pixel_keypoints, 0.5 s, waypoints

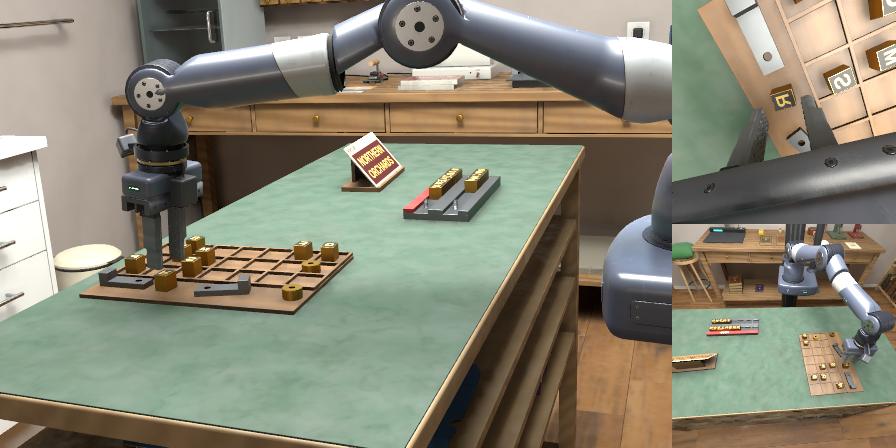R -229 42 1140, -2 95 31, 47 -26 84, 36. Base. Camera 1243, -6 -96 -26

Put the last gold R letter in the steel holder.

R328444507319581507344561507 B500500500
